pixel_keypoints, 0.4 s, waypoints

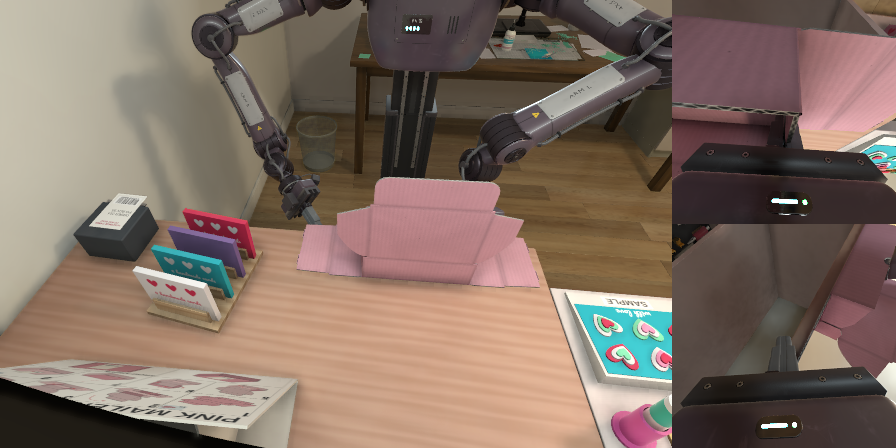R -43 12 938, 54 80 -28, 52 -57 -64, 0. L 286 82 801, -4 97 24, 99 6 -9, 2. Base. Camera 1498, -2 -71 -71

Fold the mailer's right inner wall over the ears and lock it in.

R458442458479501452483494451 L634479521634559518621558519 B500500500
